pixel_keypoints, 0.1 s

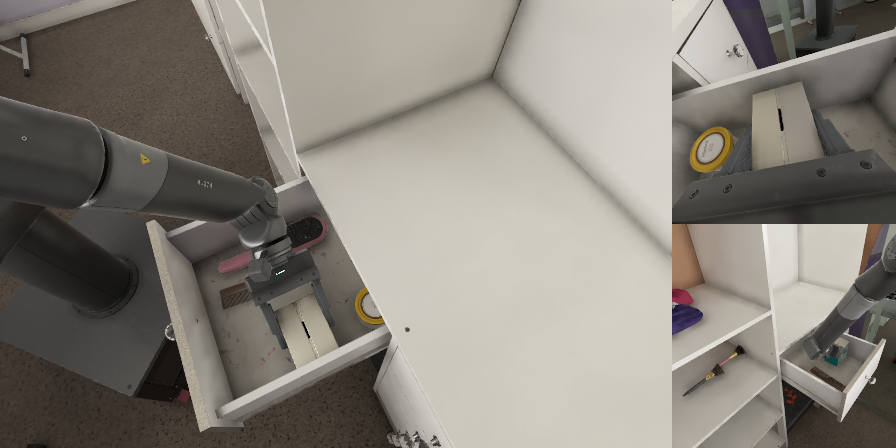R -49 173 624, 39 92 8, -90 40 -16, 72. Camera 1336, -5 -47 -88

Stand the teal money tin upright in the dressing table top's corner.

R439546480491630479445664481
